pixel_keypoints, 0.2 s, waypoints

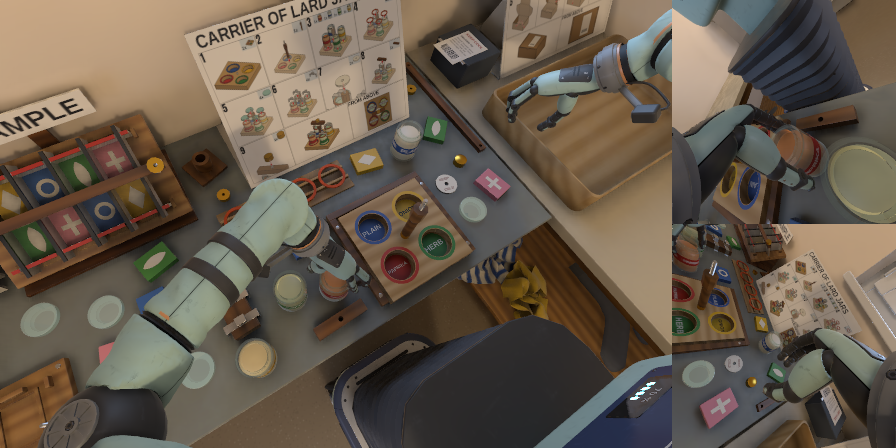R 330 -178 591, -4 42 91, -91 -39 14, 36, tips 13 15 104, 18 64 105, 3 64 106. L -2 95 604, -6 41 91, -93 -34 10, 74, tips 13 5 104, 18 -80 107, 3 -84 106. Base. Camera 656, 6 -41 -91

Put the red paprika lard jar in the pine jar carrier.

R737256500705352500676337499t500500500i500500500m500500500 L503550518472567515524597515t500500500i500496498m500500500 B500500500
